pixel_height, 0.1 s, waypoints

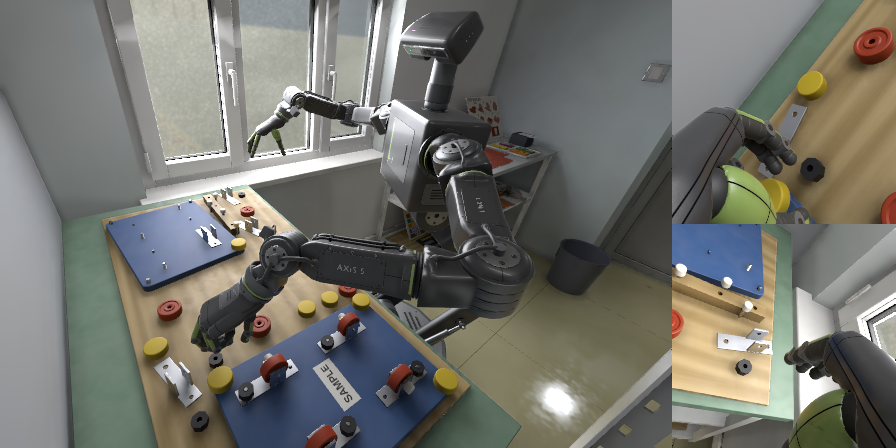R -227 390 1116, 1 100 0, -95 1 -30, 96, tips 15 -12 123, 21 106 124, 4 106 125, -13 107 122, -28 104 102. L -158 486 365, 1 100 1, 96 -1 28, 38, tips 15 -21 124, 24 -73 126, 6 -73 125, -10 -40 66, -21 -39 59. Base. Camera 565, 4 52 85, 100 -8 0

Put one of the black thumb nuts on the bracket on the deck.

R267152175500499502500t500500500i500500500r500500500l500500500 L227352080500503500501t500500500i500500500m500500500r500500500l501500500 B500500500
